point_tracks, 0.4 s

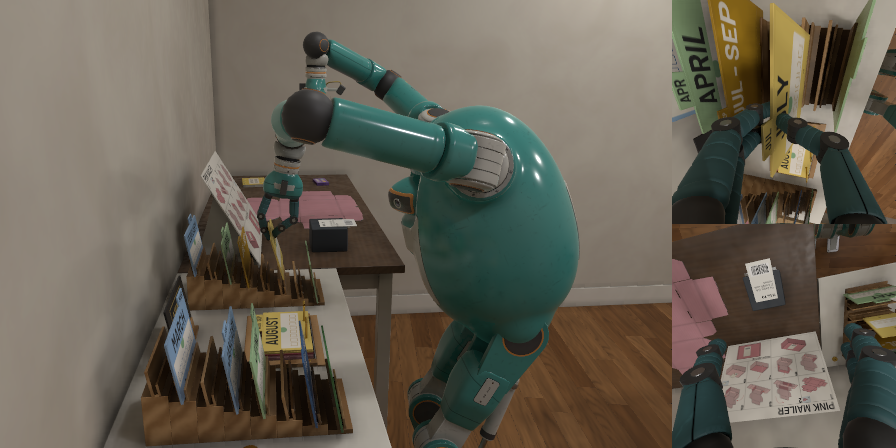R -58 -267 1650, -1 96 28, -3 28 -96, 126, tips 0 -75 146, 12 74 147, -12 74 147. L -142 19 1351, -19 95 27, 98 15 15, 0, tips 0 -1 142, 12 -14 149, -12 -13 149. Base. Camera 576, 1 -96 -28
0: (314.9, 86.9, 1.616)
1: (316.1, 126.8, 1.720)
2: (313.1, 133.3, 1.580)
3: (0.000, -0.075, 0.146)
4: (0.012, 0.074, 0.147)
5: (-0.012, 0.074, 0.147)
10: (282.8, 181.7, 1.319)
11: (278.8, 231.7, 1.352)
12: (270.3, 230.5, 1.349)
13: (0.000, -0.001, 0.142)
14: (0.012, -0.014, 0.149)
15: (-0.012, -0.013, 0.149)
base: (0.000, 0.000, 0.000)

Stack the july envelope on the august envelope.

0: (314.6, 87.1, 1.616)
1: (315.9, 127.0, 1.720)
2: (312.9, 133.6, 1.580)
10: (260.2, 190.6, 1.255)
11: (272.9, 241.7, 1.291)
12: (264.0, 242.9, 1.290)
13: (0.000, -0.010, 0.137)
14: (0.012, 0.001, 0.144)
15: (-0.012, 0.002, 0.143)
